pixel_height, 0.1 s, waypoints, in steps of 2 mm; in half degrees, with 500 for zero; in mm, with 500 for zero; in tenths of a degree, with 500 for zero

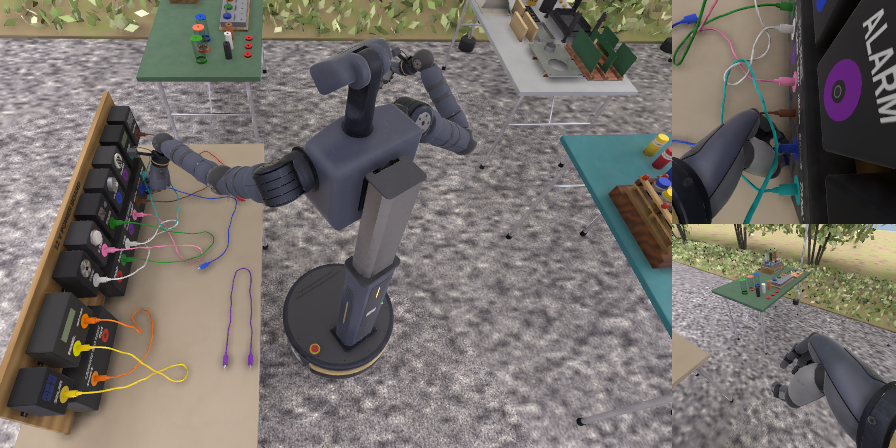R 202 940 1291, -51 85 -14, -28 -1 96, 13, tips 15 27 124, 16 67 126, 6 43 74, -10 40 66, -22 39 60. L -648 1204 967, -67 71 23, -30 -54 79, 0, tips 11 -40 122, 15 -63 126, 6 -45 62, -10 -43 56, -22 -41 51. Base. Camera 2057, 5 82 56, 100 -6 0

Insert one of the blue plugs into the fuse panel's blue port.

R372084558500500500499t500500500i500500499m500500500r500500500l500500500 L141185429501501502500t507481492i506530488m500500500r500500500l501501501 B500500500
